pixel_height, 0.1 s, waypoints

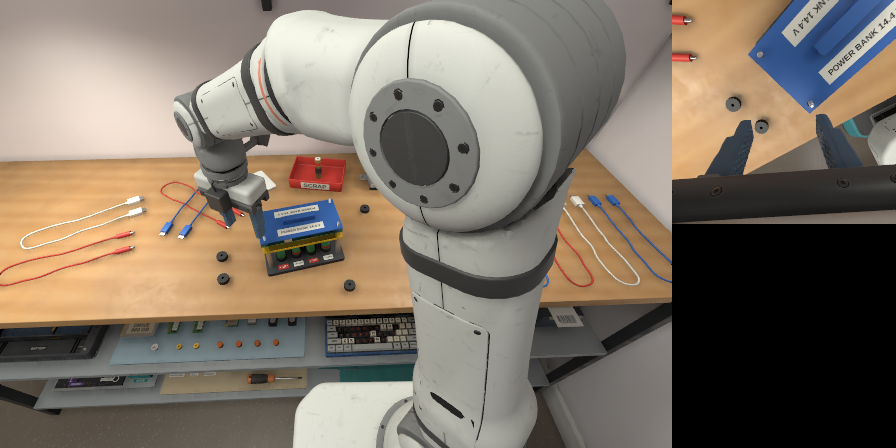R -174 438 393, 0 100 1, 90 1 -43, 60. Base. Camera 582, 0 74 67, 100 0 0

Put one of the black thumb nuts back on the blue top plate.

R219236138500454500478 B499500500
